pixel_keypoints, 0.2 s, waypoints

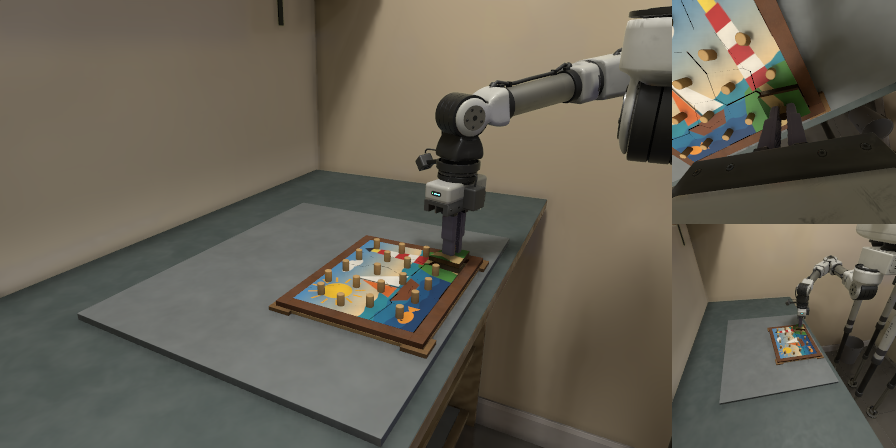R 201 39 835, 1 94 35, 73 -25 64, 10. Base. Camera 390, -1 -94 -35

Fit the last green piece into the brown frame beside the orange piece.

R619434501611535505617531497
